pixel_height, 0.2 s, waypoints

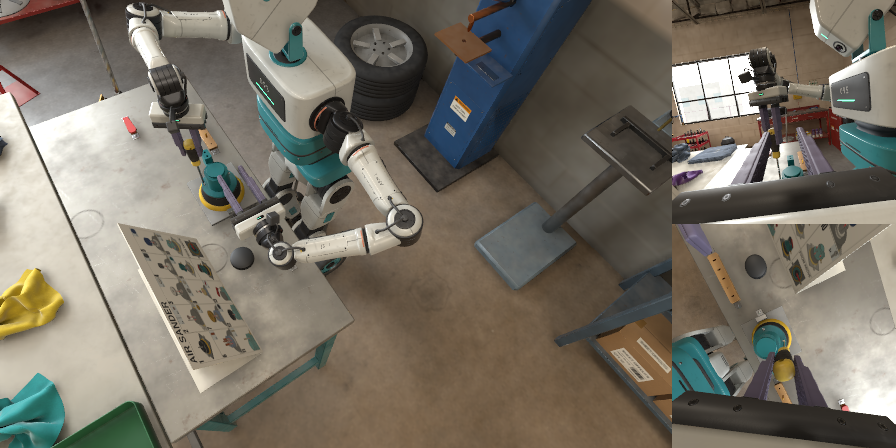R -332 956 721, 0 100 0, -100 0 -2, 33. L -197 896 600, -56 -6 83, 83 0 56, 48. Base. Camera 1203, 7 88 46, 100 -8 0

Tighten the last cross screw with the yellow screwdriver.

R191150246500500500467 L231175307 B500500500
